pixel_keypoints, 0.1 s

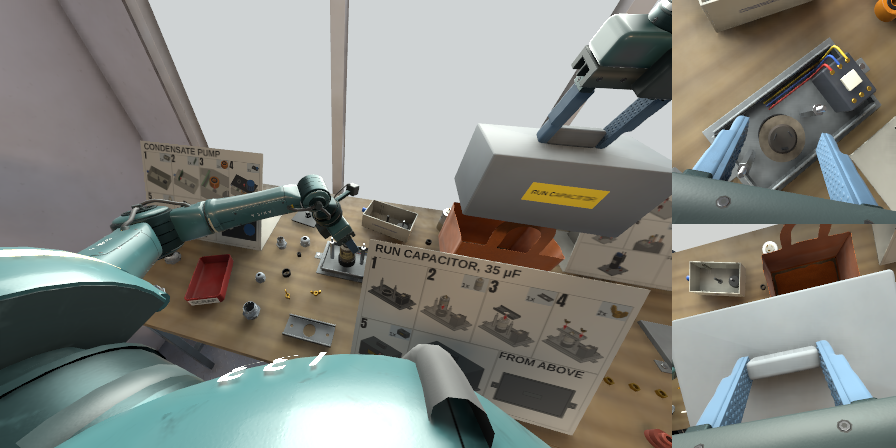R 330 -123 308, 7 48 87, 97 17 -17, 59. L 33 44 628, 38 52 76, 44 62 -65, 64. Base. Head 21 44. Camera 1418, 0 -72 -69

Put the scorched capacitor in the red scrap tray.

R850200496709361495767369500 L494498531517546527504516525 B500500500
